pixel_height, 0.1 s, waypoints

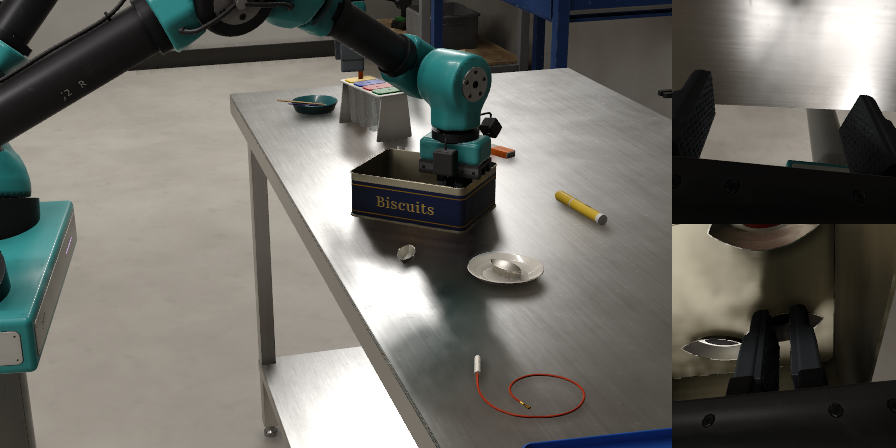R 165 564 1588, 1 100 0, 88 0 -47, 12. L 13 418 1945, 0 100 0, 10 0 -99, 94. Camera 589, -1 35 94, 100 2 0

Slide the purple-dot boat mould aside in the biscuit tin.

R454202026500499500499 L348057172
